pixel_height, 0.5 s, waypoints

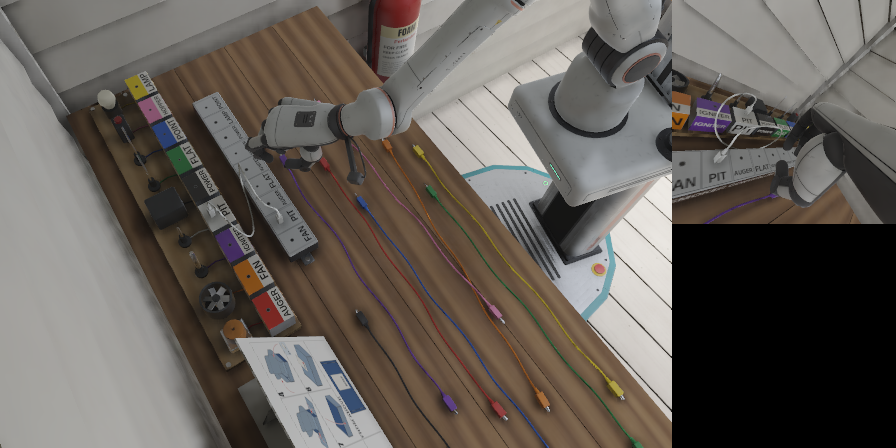R -124 998 665, -29 95 14, -94 -31 13, 10, tips 24 45 155, 25 89 157, 9 62 105, -14 57 94, -31 55 84. Base. Camera 1119, 0 89 46, 100 0 0

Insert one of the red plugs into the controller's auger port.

R312153090560468494499t500500500i500500500m500500500r500500500l501500500 B500500500
